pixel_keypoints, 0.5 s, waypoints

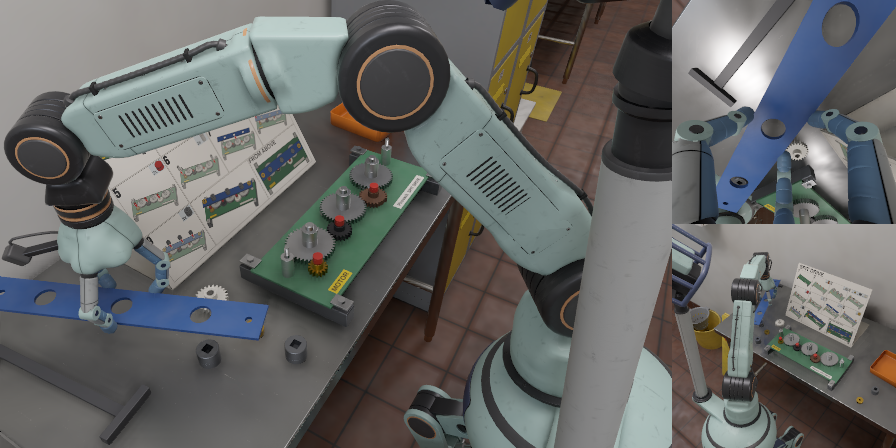R -286 98 700, 1 74 67, 14 -66 73, 65, tips 0 -46 146, 32 20 146, -33 19 146. Base. Camera 1499, 1 -75 -67

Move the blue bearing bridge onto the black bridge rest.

R200591474214713486253652467t500513498i498493499m502492499 B500500501
